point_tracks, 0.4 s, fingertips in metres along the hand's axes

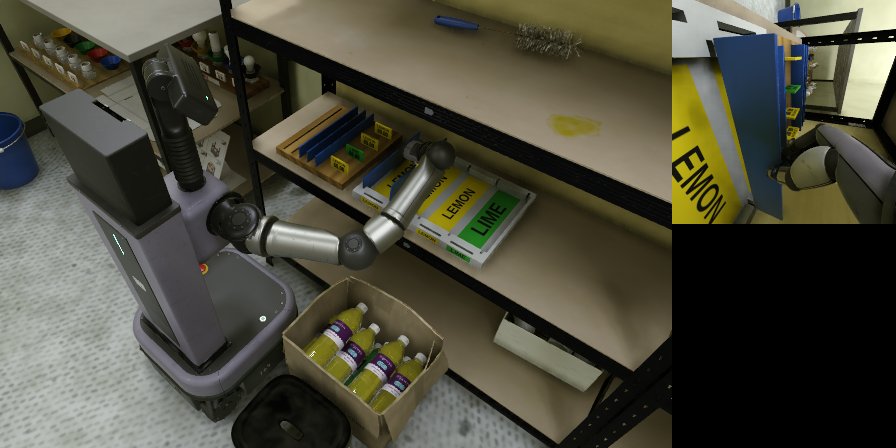R 229 -170 1298, 39 14 91, -77 -49 41, 1, tips 13 32 105, 19 45 106, 3 46 106, -11 38 102. Base. Camera 1521, 0 -67 -74
0: (407.7, 148.4, 1.189)
1: (422.1, 162.6, 1.294)
2: (415.6, 159.3, 1.302)
3 thumb: (0.013, 0.032, 0.105)
4 index: (0.019, 0.045, 0.106)
5 middle: (0.003, 0.046, 0.106)
6 ring: (-0.011, 0.038, 0.102)
base: (0.000, 0.000, 0.000)

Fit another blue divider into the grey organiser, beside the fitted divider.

0: (409.2, 148.4, 1.190)
1: (422.6, 163.2, 1.296)
2: (416.4, 160.0, 1.304)
3 thumb: (0.014, 0.042, 0.102)
4 index: (0.018, 0.037, 0.103)
5 middle: (0.003, 0.042, 0.104)
